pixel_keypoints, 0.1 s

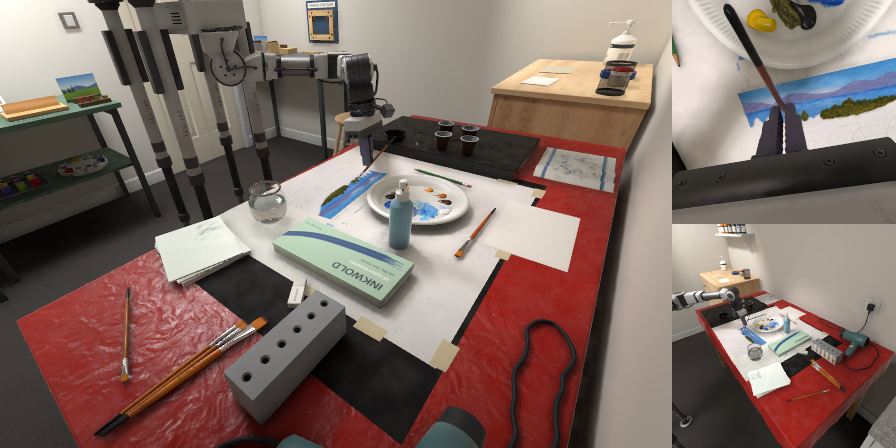R 86 -172 871, 15 87 48, -58 47 -67, 5. Base. Camera 417, -4 -82 -56

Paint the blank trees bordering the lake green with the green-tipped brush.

R524330499530397496527400502 B500500500
